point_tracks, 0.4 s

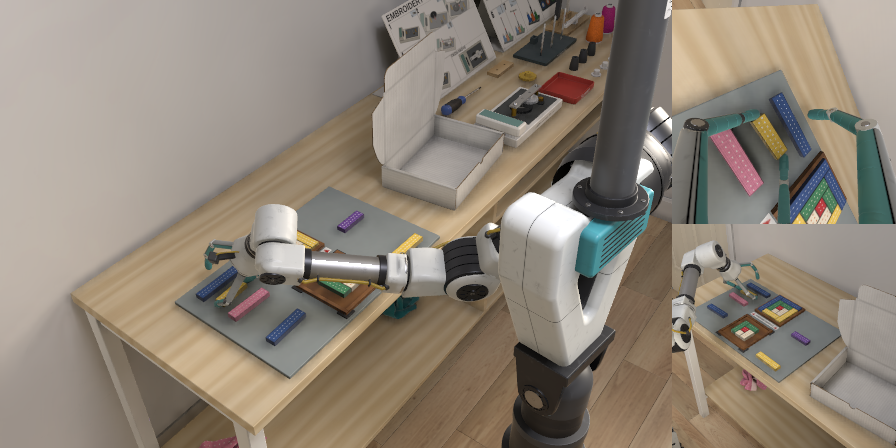R -240 127 1548, -45 41 80, 18 -83 53, 85, tips 0 -48 200, 41 24 199, -43 25 200. Base. Camera 1094, -6 -78 -63
0: (242.6, 261.6, 1.453)
1: (216.9, 303.4, 1.521)
2: (229.7, 261.0, 1.576)
3: (0.000, -0.048, 0.200)
4: (0.041, 0.024, 0.199)
5: (-0.043, 0.025, 0.200)
base: (0.000, 0.000, 0.000)

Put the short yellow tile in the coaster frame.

0: (243.5, 259.1, 1.448)
1: (218.0, 300.0, 1.518)
2: (230.1, 259.7, 1.570)
3: (0.000, -0.046, 0.200)
4: (0.039, 0.022, 0.199)
5: (-0.040, 0.023, 0.200)
